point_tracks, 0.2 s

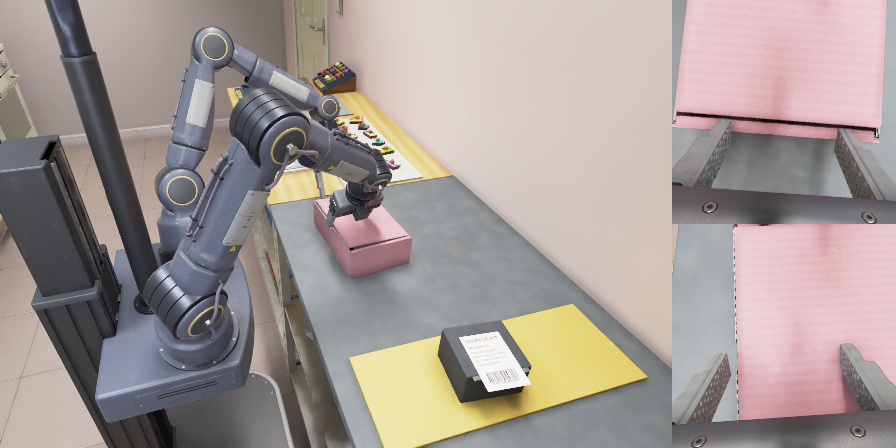R 28 -16 1100, -20 42 89, 92 -23 31, 84. L 6 -90 1226, 17 97 18, -92 22 -32, 80. Base. Camera 708, 0 -83 -56
0: (358.1, 193.5, 0.994)
1: (326.8, 221.6, 1.084)
2: (365.2, 212.0, 1.116)
10: (329.7, 146.9, 1.204)
11: (320.2, 193.9, 1.210)
12: (353.4, 186.9, 1.241)
base: (0.000, 0.000, 0.000)

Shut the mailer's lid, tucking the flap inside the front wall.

0: (358.1, 196.6, 0.997)
1: (326.7, 224.2, 1.087)
2: (364.9, 214.9, 1.120)
10: (329.3, 150.1, 1.208)
11: (320.0, 197.0, 1.216)
12: (353.1, 189.7, 1.247)
